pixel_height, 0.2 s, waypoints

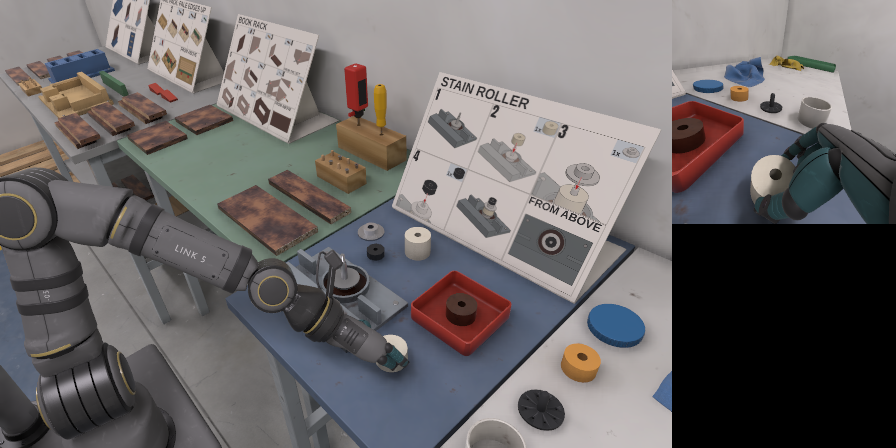R 30 596 461, 44 82 36, 63 0 -77, 28, tips 13 8 104, 13 62 105, 5 36 59. Base. Camera 630, -5 60 80, 100 9 0

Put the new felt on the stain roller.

R380322067500488500485t501516498i501485497m500500497 B500500500
